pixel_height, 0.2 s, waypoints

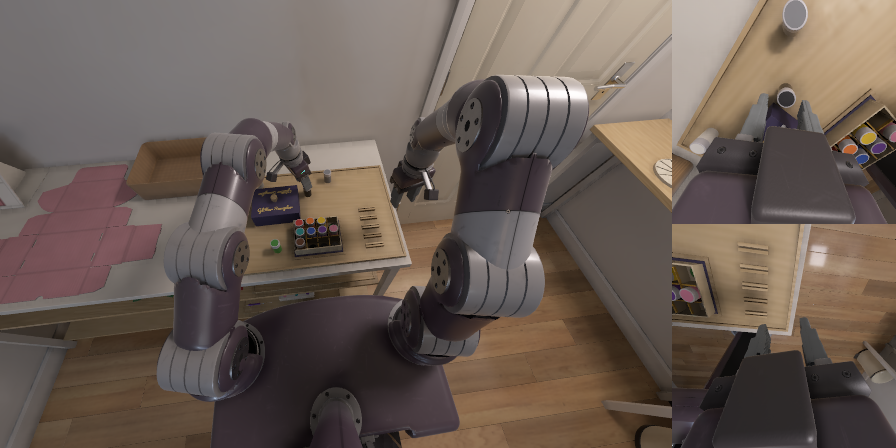R 191 565 423, -1 100 1, 92 0 40, 44. L -114 662 570, 14 98 12, 60 1 -80, 44. Base. Camera 746, 0 86 51, 100 0 0

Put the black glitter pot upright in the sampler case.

R402198180 L303182079 B500500500
